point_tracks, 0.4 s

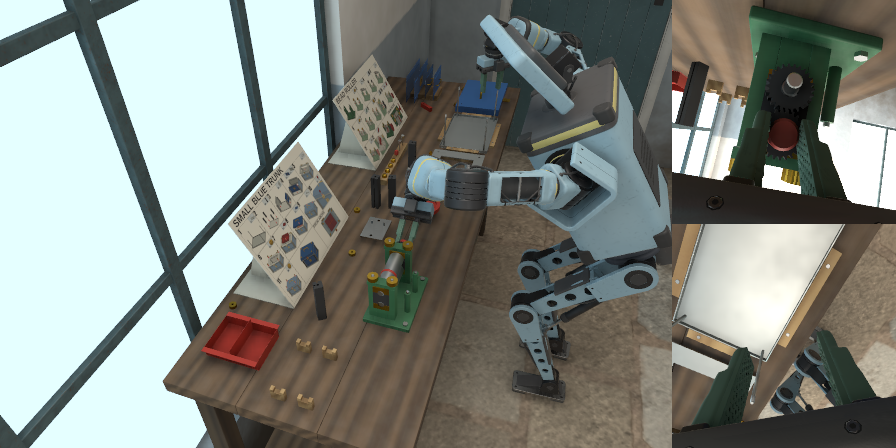R 570 -504 1977, 7 78 62, 94 -25 22, 52. L 188 51 1482, -28 92 -26, 92 19 -34, 23. Base. Camera 1083, -7 -78 -62
0: (493.4, 54.6, 1.903)
1: (480.9, 88.3, 1.969)
2: (498.2, 84.4, 1.985)
10: (413.7, 201.8, 1.514)
11: (410.5, 243.0, 1.475)
12: (395.6, 239.9, 1.490)
base: (0.000, 0.000, 0.000)

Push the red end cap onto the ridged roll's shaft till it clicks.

0: (493.4, 54.6, 1.903)
1: (481.0, 88.3, 1.970)
2: (498.2, 84.4, 1.986)
10: (413.4, 202.1, 1.513)
11: (413.2, 243.8, 1.472)
12: (393.1, 239.7, 1.491)
